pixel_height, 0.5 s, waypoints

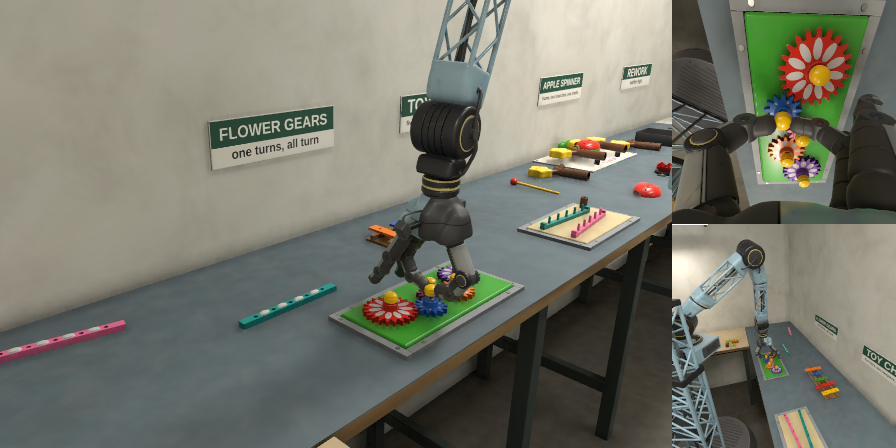R 160 428 866, -2 100 3, -66 -4 75, 15, tips 0 -21 157, 30 103 173, 0 17 159, -30 95 176. Base. Camera 478, 0 33 94, 100 0 0

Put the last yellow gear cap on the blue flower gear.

R430290050500500500485t500513493i500506497m500479488r500500500
